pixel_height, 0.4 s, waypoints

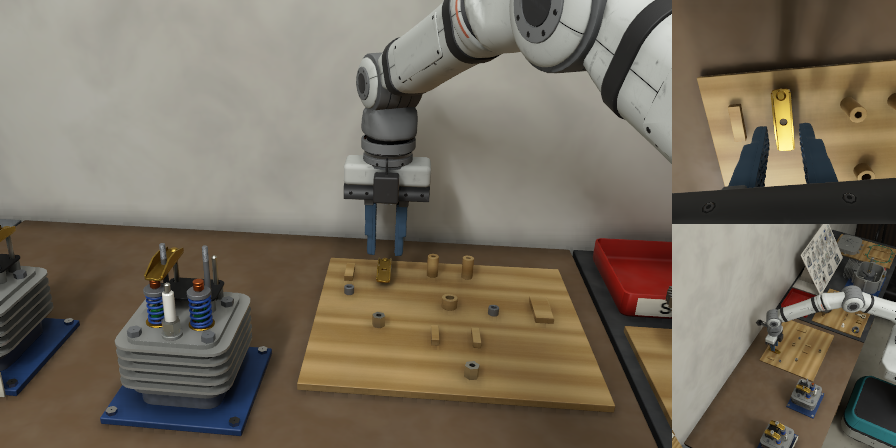R 68 392 835, 0 100 0, 99 0 -11, 26. Base. Camera 450, 0 40 92, 100 0 0

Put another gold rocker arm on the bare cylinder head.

R384261031500500500500 B500500500
